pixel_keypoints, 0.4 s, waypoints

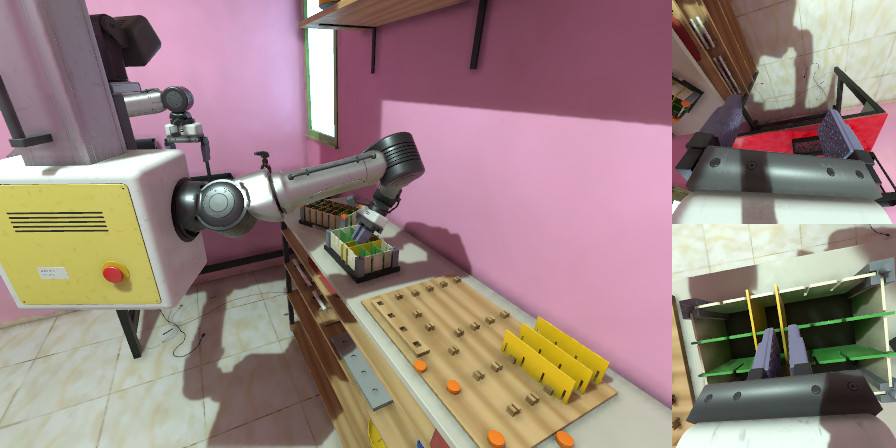R 78 48 1043, -51 85 11, -43 -37 82, 14. L -468 -214 1013, 1 91 41, -100 1 0, 94. Base. Camera 557, -1 -91 -41

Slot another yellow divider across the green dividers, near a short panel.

R543451475527502470520494480
